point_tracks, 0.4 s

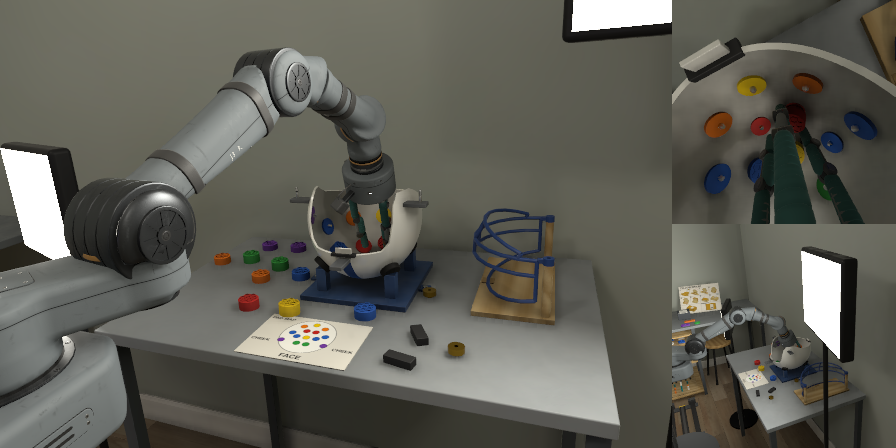R 94 34 1093, 17 74 65, 98 -11 -13, 48. Base. Camera 437, -7 -96 -29
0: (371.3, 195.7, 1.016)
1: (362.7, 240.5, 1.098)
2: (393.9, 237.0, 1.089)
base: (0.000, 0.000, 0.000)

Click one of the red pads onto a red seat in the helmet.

0: (373.0, 198.4, 1.019)
1: (365.6, 242.6, 1.101)
2: (394.2, 239.4, 1.093)
